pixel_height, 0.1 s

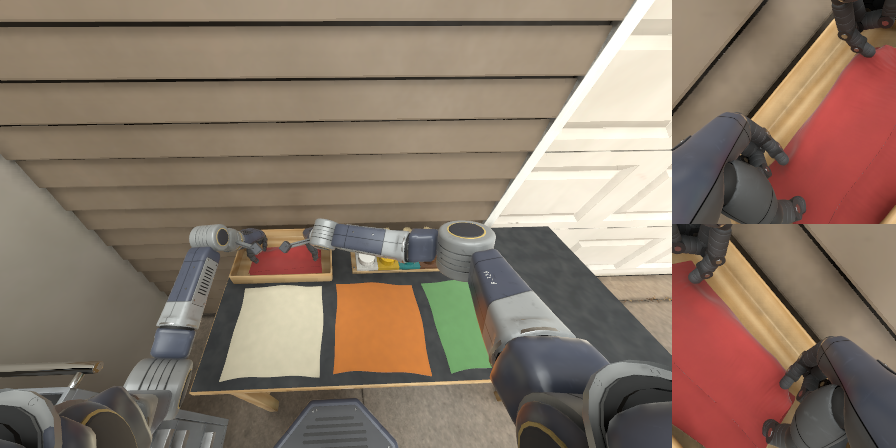R -81 626 471, 0 100 0, -35 0 94, 21, tips 15 22 124, 15 72 125, 6 44 74, -10 40 66, -21 39 59. L -260 627 463, 0 100 0, -30 0 -95, 22, tips 15 -21 125, 15 -73 126, 7 -44 74, -10 -40 66, -22 -39 60. Base. Camera 673, 0 72 70, 100 0 0

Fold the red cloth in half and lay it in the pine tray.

R312246050500504501501t500500500i500499500r500500500l500500500 L259248049500495499499t500500500i500501500m500500499r500500500l500500499 B500500500
